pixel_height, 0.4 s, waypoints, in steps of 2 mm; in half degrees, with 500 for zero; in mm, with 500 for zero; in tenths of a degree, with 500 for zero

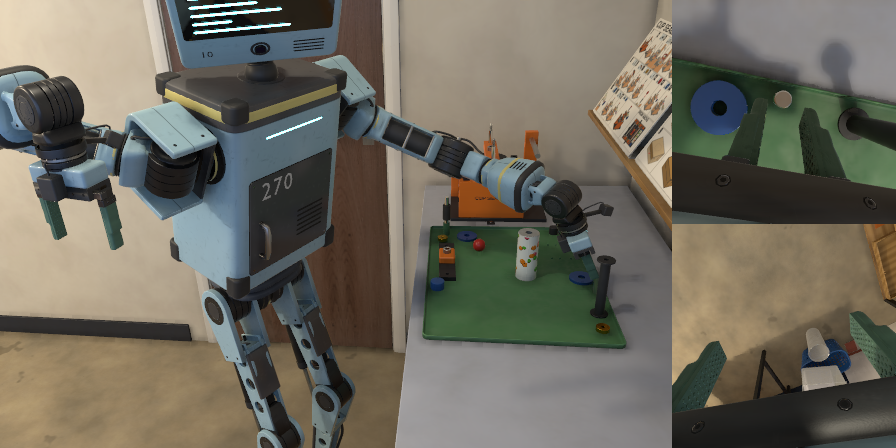R -418 393 848, 1 100 0, 91 -1 -42, 110. L 577 777 1292, 41 91 -7, -18 1 -98, 30. Base. Camera 1627, -3 43 90, 100 7 0

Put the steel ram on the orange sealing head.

R085234617500500500500 L595278412500500500500
